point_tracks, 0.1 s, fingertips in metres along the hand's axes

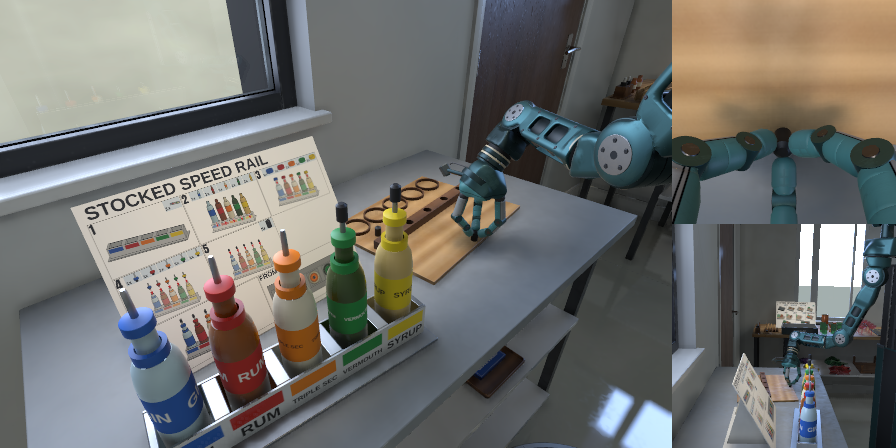R 311 13 838, 6 85 52, 97 -17 16, 11, tips 0 -15 150, 11 7 150, -12 7 150. Base. Camera 503, -6 -85 -52
0: (482.5, 179.4, 0.776)
1: (468.4, 229.9, 0.835)
2: (481.3, 227.5, 0.840)
3 thumb: (0.000, -0.015, 0.150)
4 index: (0.011, 0.007, 0.150)
5 middle: (-0.012, 0.007, 0.150)
base: (0.000, 0.000, 0.000)

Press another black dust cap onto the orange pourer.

0: (481.9, 182.9, 0.780)
1: (470.3, 232.5, 0.840)
2: (478.5, 230.9, 0.844)
3 thumb: (0.000, -0.012, 0.150)
4 index: (0.009, 0.005, 0.149)
5 middle: (-0.009, 0.005, 0.149)
